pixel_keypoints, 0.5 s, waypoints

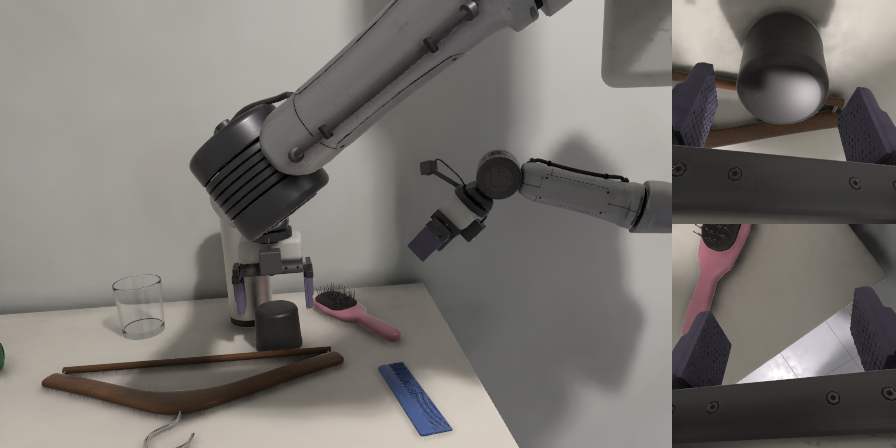R 166 36 1036, -61 69 39, 43 -13 89, 94. L -95 120 914, 6 97 24, 100 -8 6, 94. Camera 408, -6 -97 -24

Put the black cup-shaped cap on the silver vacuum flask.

R638458500 L435549512477651512406660512
